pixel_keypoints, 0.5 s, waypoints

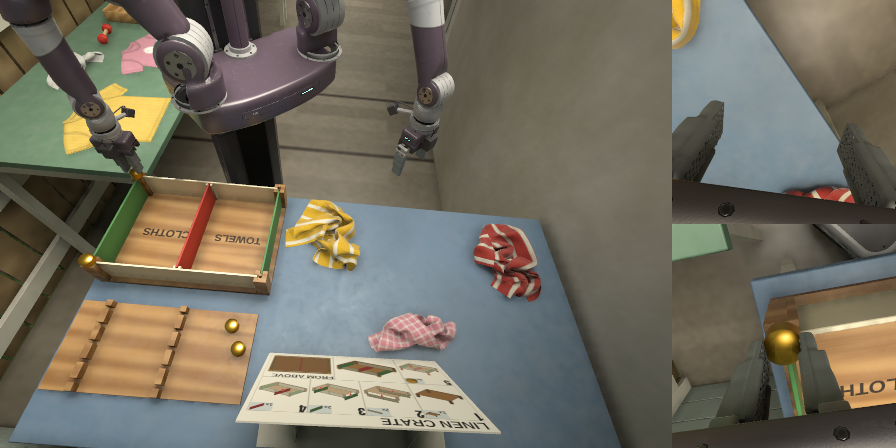R -607 -169 926, -6 55 83, 100 8 2, 27. L 208 -177 880, -6 55 83, 75 -52 40, 94. Base. Camera 1644, 6 -55 -83

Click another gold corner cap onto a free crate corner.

R276368503292414502303416502 L584355500584393500558419500 B500500500
